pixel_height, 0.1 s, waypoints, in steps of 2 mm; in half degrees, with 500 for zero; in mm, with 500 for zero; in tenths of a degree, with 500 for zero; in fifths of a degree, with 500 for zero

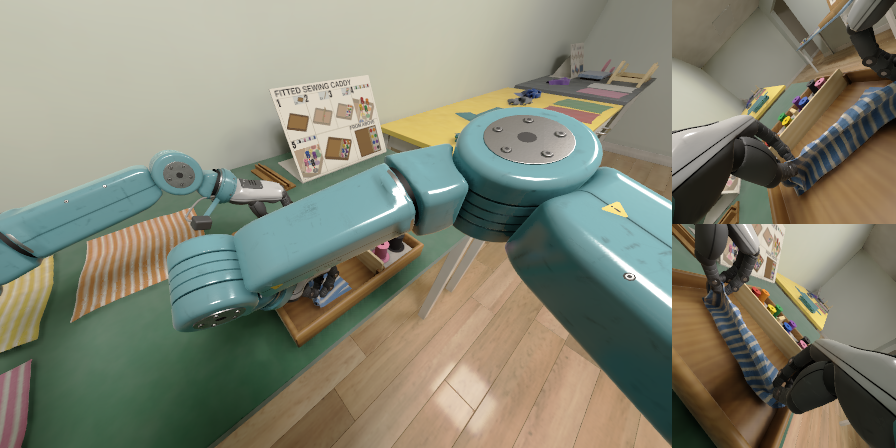R -36 359 219, 9 99 7, 66 -11 74, 0, tips 15 44 122, 22 55 125, 4 53 123. L -127 346 393, 19 97 15, -86 24 -46, 0, tips 17 -42 124, 22 -55 124, 3 -46 117. Base. Head 0 42. Camera 1198, 0 67 74, 100 0 0

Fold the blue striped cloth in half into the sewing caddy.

R311295416500500500500t502513494i498488495m501499499 L276225422504500496500t501487495i499510496m501504497 B500500500 E500502
